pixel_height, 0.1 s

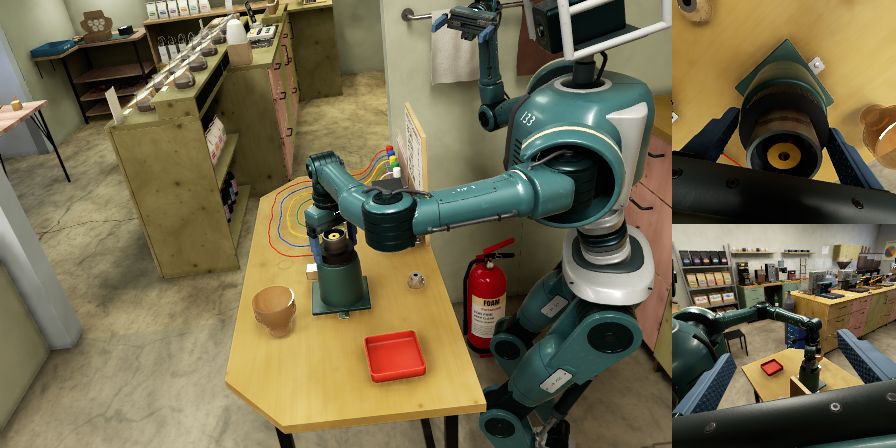R 267 277 1321, -53 7 -85, -84 -21 50, 110. L -81 658 998, 0 100 0, -78 0 -63, 92. Base. Camera 798, -6 51 86, 99 12 0

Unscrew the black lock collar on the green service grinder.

L335248140500499500462 B500500500
